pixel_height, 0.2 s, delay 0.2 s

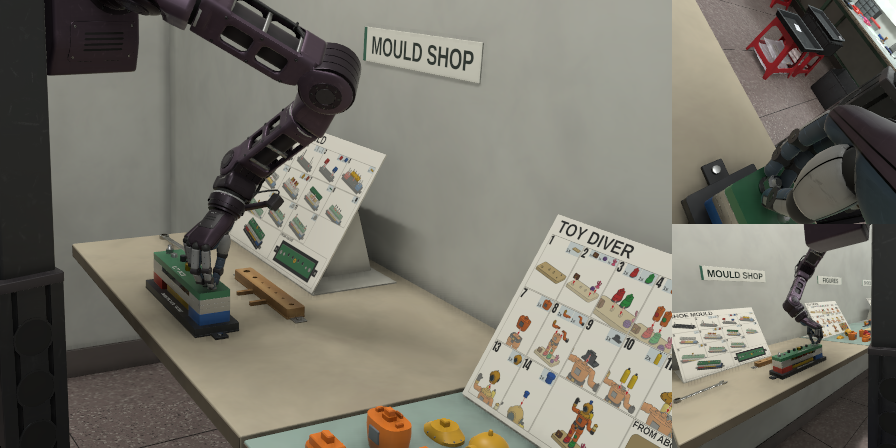R -189 506 1443, 0 100 -1, -54 -1 -84, 6, tips 12 29 105, 20 48 105, 5 46 105, -8 34 52, -17 33 47. Base. Camera 594, 1 27 96, 100 -4 0

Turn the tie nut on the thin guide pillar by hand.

R209280088500605500494t503513496i499495498m500496498r500500498l500500498
